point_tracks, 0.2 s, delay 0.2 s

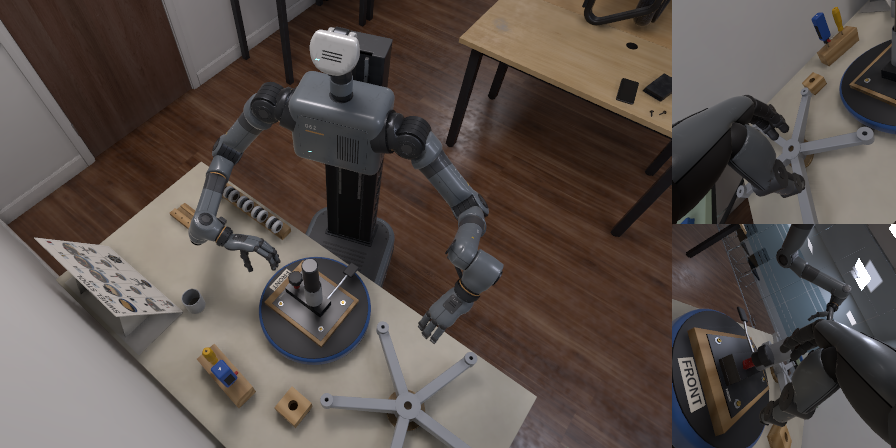R -231 128 1465, 37 82 42, 91 -24 -33, 80, tips 16 -2 124, 28 94 125, 6 95 125, -17 95 121. L 269 260 1248, 1 53 85, 76 -56 34, 62, tips 17 -8 123, 27 -86 124, 6 -86 125, -16 -86 121. Base. Camera 1516, -1 -54 -84
0: (244.5, 232.4, 1.414)
1: (248.5, 266.7, 1.481)
2: (275.6, 260.0, 1.448)
3: (0.016, -0.002, 0.124)
4: (0.028, 0.094, 0.125)
5: (0.006, 0.095, 0.125)
6: (-0.017, 0.095, 0.121)
10: (443.1, 302.3, 1.146)
11: (445.2, 310.2, 1.261)
12: (424.3, 329.4, 1.234)
13: (0.017, -0.008, 0.123)
14: (0.027, -0.086, 0.124)
15: (0.006, -0.086, 0.125)
16: (-0.016, -0.086, 0.121)
base: (0.000, 0.000, 0.000)

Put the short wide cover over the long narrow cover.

0: (234.3, 232.1, 1.418)
1: (239.2, 262.0, 1.503)
2: (262.7, 262.6, 1.450)
3: (0.016, -0.001, 0.124)
10: (443.0, 302.2, 1.146)
11: (445.2, 310.1, 1.262)
12: (424.3, 329.3, 1.234)
13: (0.016, -0.008, 0.123)
14: (0.027, -0.086, 0.125)
15: (0.006, -0.087, 0.125)
